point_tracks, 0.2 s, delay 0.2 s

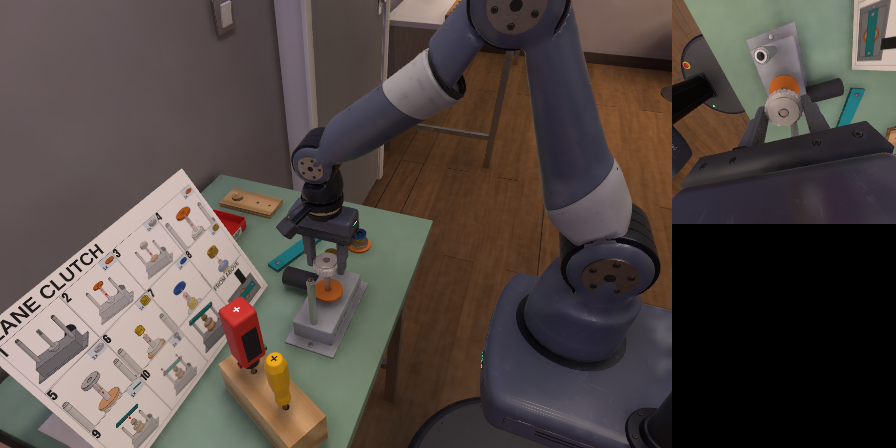R -17 69 847, 4 77 63, -93 -21 31, 49. Base. Camera 1533, -3 -77 -64
0: (322.1, 208.8, 0.771)
1: (343.2, 265.4, 0.836)
2: (308.5, 256.6, 0.857)
base: (0.000, 0.000, 0.000)

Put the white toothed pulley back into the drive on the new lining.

0: (323.1, 224.0, 0.792)
1: (341.2, 277.4, 0.858)
2: (312.2, 269.7, 0.877)
